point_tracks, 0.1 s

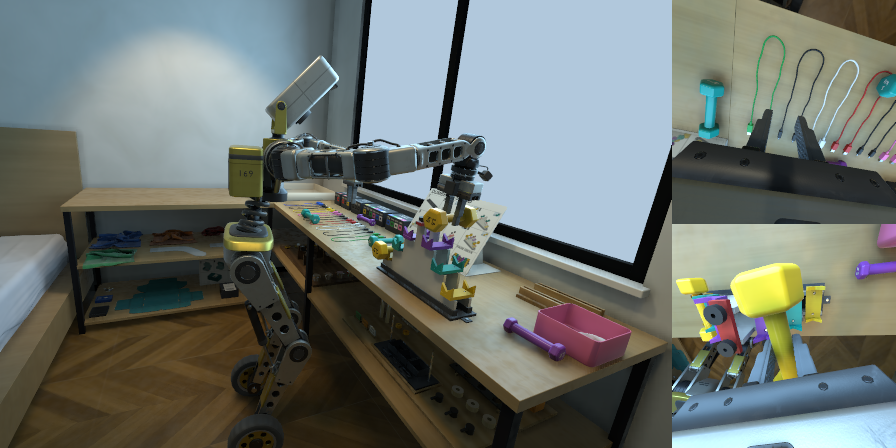R 329 -13 957, -13 93 34, 55 36 -76, 25. L 72 -113 1598, -8 96 25, -44 -26 86, 32. Base. Camera 471, 8 -96 -25
0: (460.7, 177.5, 0.916)
1: (443.6, 215.8, 0.974)
2: (456.1, 221.1, 0.940)
10: (352.4, 174.2, 1.567)
11: (347.5, 198.2, 1.620)
12: (352.8, 200.4, 1.575)
base: (0.000, 0.000, 0.000)

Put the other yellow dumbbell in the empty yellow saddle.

0: (468.7, 192.3, 0.899)
1: (454.7, 231.9, 0.948)
2: (460.2, 234.7, 0.932)
10: (352.1, 174.1, 1.568)
11: (347.3, 198.2, 1.621)
12: (352.6, 200.4, 1.575)
